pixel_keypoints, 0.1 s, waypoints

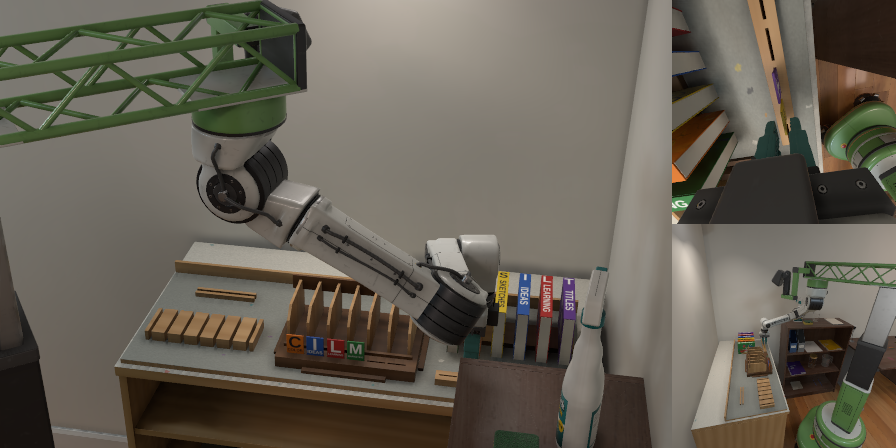R 267 254 1966, 0 88 48, -19 47 -86, 17. Base. Camera 1260, 0 -88 -48

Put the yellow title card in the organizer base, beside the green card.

R637630506634697506633713506 B500500500
